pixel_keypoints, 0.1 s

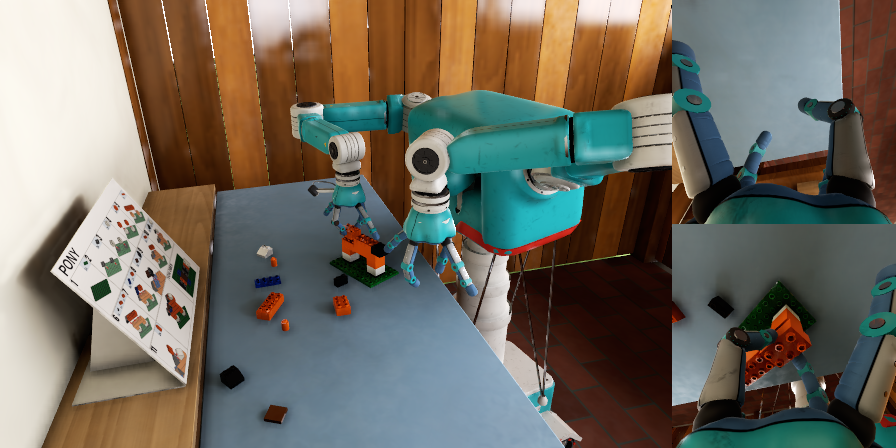R 36 13 1252, 5 90 43, 78 -30 55, 25, tips 0 -18 122, 97 0 107, 0 20 122, -98 0 106. L 158 86 845, 5 90 43, 78 -30 55, 46, tips 0 29 123, 96 0 108, 0 -30 123, -92 0 112. Base. Camera 651, -5 -90 -43

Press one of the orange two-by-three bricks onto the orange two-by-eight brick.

R511442501508509504518504498t500522486i500500500m500468479r500500500 L592478500603562502576584498t500500500i500500500m500500500r496500497 B500500500
